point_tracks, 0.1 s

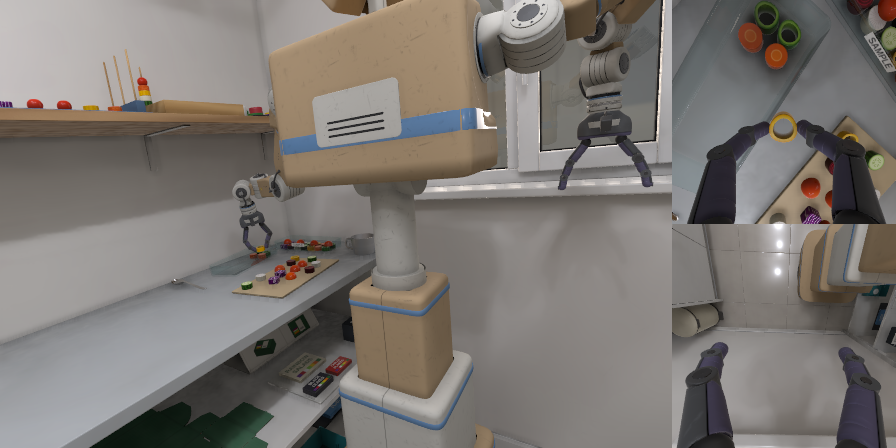R 579 -91 772, 11 98 18, -81 -2 59, 126, tips 0 -74 146, 0 74 147. L -297 88 1394, 20 90 39, 94 -28 18, 29, tips 0 22 146, 0 -23 147. Base. Camera 381, -12 -98 -18
0: (602.5, 124.5, 0.751)
1: (645.7, 179.3, 0.729)
2: (561.5, 183.0, 0.816)
3: (0.000, -0.074, 0.146)
4: (0.000, 0.074, 0.147)
10: (250.5, 217.8, 1.347)
11: (265.4, 243.6, 1.399)
12: (253.2, 247.3, 1.390)
13: (0.000, 0.022, 0.146)
14: (0.000, -0.023, 0.147)
base: (0.000, 0.000, 0.000)

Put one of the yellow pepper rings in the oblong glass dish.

0: (602.1, 124.5, 0.751)
1: (645.3, 179.2, 0.730)
2: (561.1, 182.9, 0.816)
10: (245.4, 217.3, 1.387)
11: (257.9, 242.6, 1.442)
12: (249.8, 245.4, 1.432)
13: (0.000, 0.017, 0.144)
14: (0.000, -0.015, 0.144)
base: (0.000, 0.000, -0.001)
